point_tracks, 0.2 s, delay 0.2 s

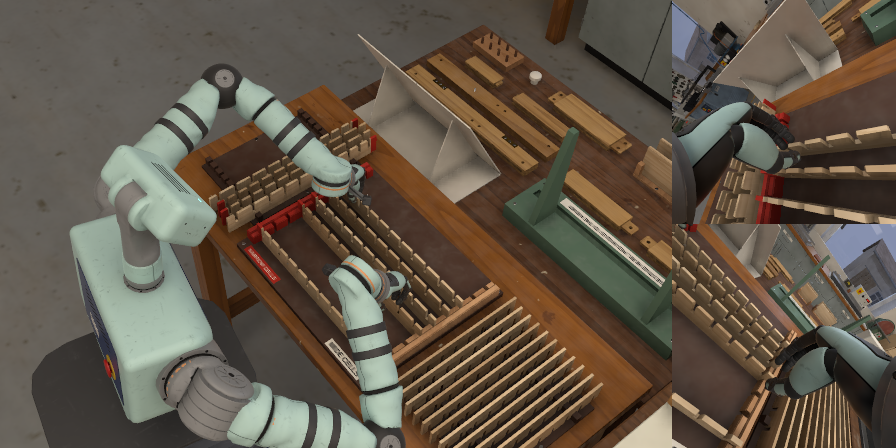R 106 155 1714, 2 62 79, 80 -49 36, 20, tips 12 23 105, 17 56 105, 3 56 105. L 45 -66 1964, 5 59 81, -35 77 -54, 11, tips 13 -28 104, 18 -52 105, 4 -51 105. Base. Camera 1585, 0 -62 -78
0: (390.1, 266.1, 1.620)
1: (380.4, 306.3, 1.707)
2: (396.0, 295.8, 1.721)
3: (0.012, 0.023, 0.105)
4: (0.017, 0.056, 0.105)
5: (0.003, 0.056, 0.105)
10: (353.0, 159.8, 1.867)
11: (352.3, 199.1, 1.955)
12: (356.9, 188.8, 1.972)
13: (0.013, -0.028, 0.104)
14: (0.018, -0.052, 0.105)
15: (0.004, -0.051, 0.105)
base: (0.000, 0.000, 0.000)

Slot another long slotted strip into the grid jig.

0: (382.3, 269.4, 1.607)
1: (372.3, 310.1, 1.693)
2: (388.1, 299.6, 1.708)
3: (0.013, 0.023, 0.105)
10: (331.6, 143.8, 1.896)
11: (332.7, 183.6, 1.984)
12: (333.5, 173.2, 2.002)
13: (0.013, -0.027, 0.104)
15: (0.004, -0.052, 0.105)
